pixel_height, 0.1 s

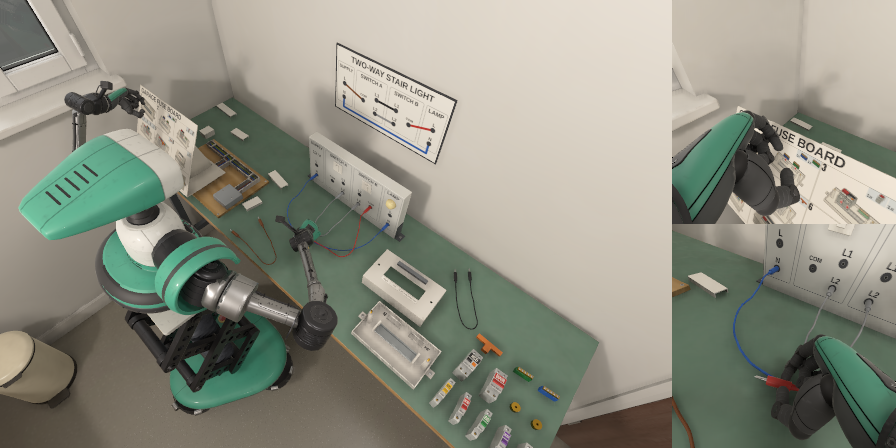R -117 1125 779, -37 90 25, 55 0 83, 1, tips 17 34 106, 19 56 109, 6 44 67, -10 40 59, -21 40 54. L -676 801 1100, 57 78 25, 21 16 -96, 13, tips 17 -27 106, 17 -67 107, 7 -43 74, -10 -40 66, -22 -39 60. Base. Camera 1146, 2 80 59, 100 -2 0

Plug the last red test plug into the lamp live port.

R298232032500500500499t500506498i501494496m500500497r500501499l500501498 L145108345500500500501t500500499i500500500m500500500r500500499l500500500
